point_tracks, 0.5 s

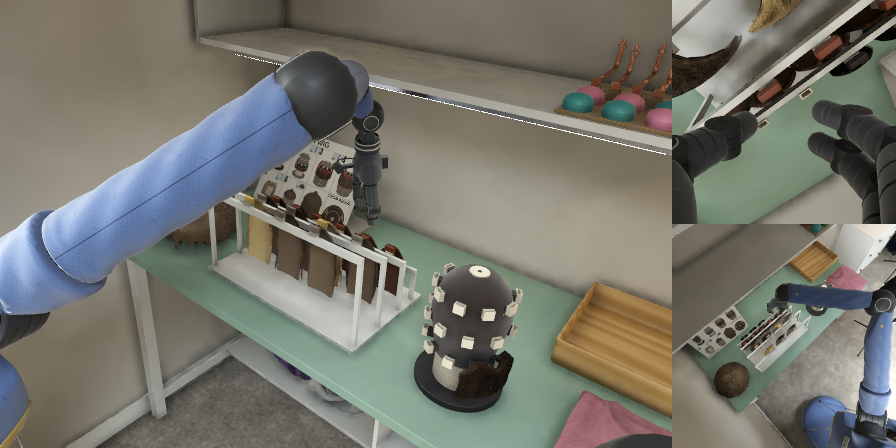R 81 -37 1344, 4 78 62, -19 -60 77, 44, tips 0 -34 176, 15 33 178, -15 32 178. Base. Camera 850, 5 -88 -47
0: (366.5, 169.0, 1.270)
1: (369.4, 216.0, 1.319)
2: (363.6, 201.5, 1.369)
3: (0.000, -0.034, 0.176)
4: (0.015, 0.033, 0.178)
5: (-0.015, 0.032, 0.178)
base: (0.000, 0.000, 0.000)

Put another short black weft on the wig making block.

0: (348.4, 171.6, 1.382)
1: (354.5, 214.4, 1.433)
2: (343.2, 202.6, 1.478)
5: (-0.015, 0.033, 0.178)
